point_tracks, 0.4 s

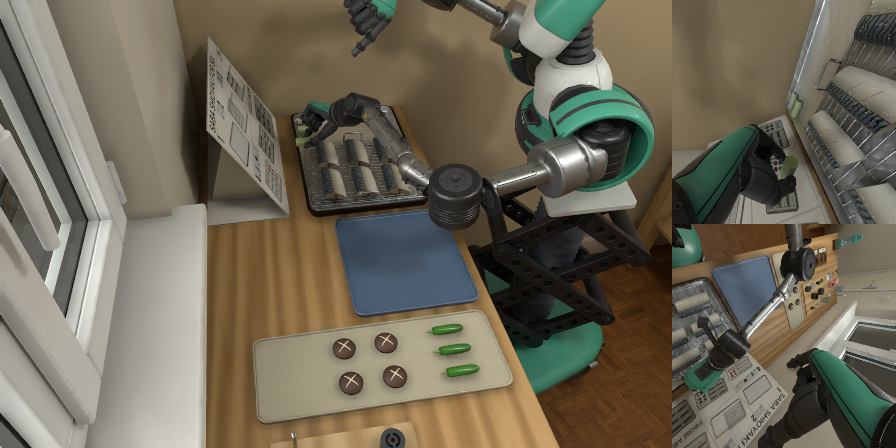R 33 -389 1076, -69 32 65, 12 94 -33, 72, tips 15 -12 123, 15 105 124, 6 43 74, -10 40 66, -21 40 59. L -71 -211 1368, -63 60 50, 16 73 -67, 8, tips 15 -31 124, 15 -63 125, 7 -45 62, -10 -42 56, -22 -41 51. Base. Camera 890, 0 -72 -70
0: (398.0, -10.8, 0.997)
1: (348.6, 7.0, 1.091)
2: (354.8, 45.0, 1.060)
3: (0.015, -0.012, 0.123)
4: (0.015, 0.105, 0.124)
5: (0.006, 0.043, 0.074)
6: (-0.010, 0.040, 0.066)
7: (-0.021, 0.040, 0.059)
10: (337.1, 105.1, 1.309)
11: (307.5, 142.3, 1.359)
12: (306.1, 135.4, 1.378)
13: (0.015, -0.031, 0.124)
14: (0.015, -0.063, 0.125)
15: (0.007, -0.045, 0.062)
16: (-0.010, -0.042, 0.056)
17: (-0.022, -0.041, 0.051)
base: (0.000, 0.000, 0.000)

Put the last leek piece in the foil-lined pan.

0: (397.9, -10.8, 0.997)
1: (348.5, 7.0, 1.091)
2: (354.8, 45.0, 1.061)
10: (337.4, 85.6, 1.382)
11: (308.8, 120.2, 1.435)
12: (307.9, 115.6, 1.449)
13: (0.016, -0.039, 0.122)
14: (0.016, -0.055, 0.123)
16: (-0.011, -0.043, 0.056)
17: (-0.021, -0.041, 0.051)
